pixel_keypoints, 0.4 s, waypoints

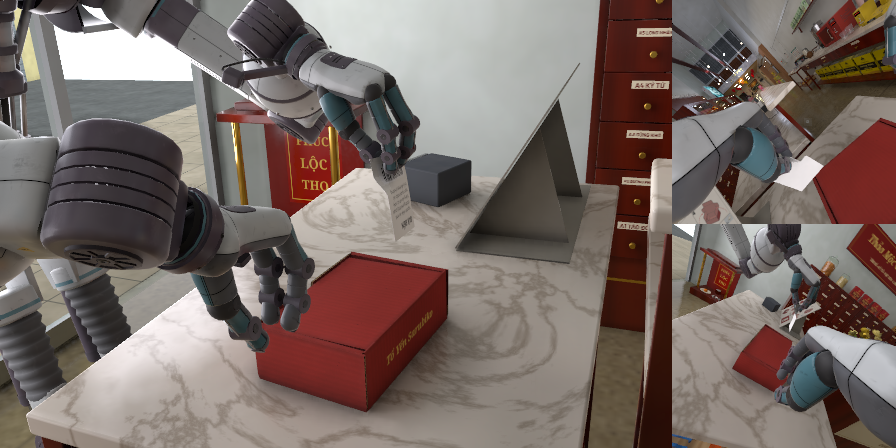R -68 96 655, 18 82 55, 49 -56 67, 13, tips 21 41 154, 30 75 154, 6 74 154. L 68 -85 893, 43 86 27, -71 14 69, 0, tips 21 -50 152, 29 -65 154, 6 -65 154. Base. Camera 482, -6 -93 -36

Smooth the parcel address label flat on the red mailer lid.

R460506553465643577483610570t500500500i500500500m500500500 L489334414527468415539464413t502488496i500507497m500503499 B500500500
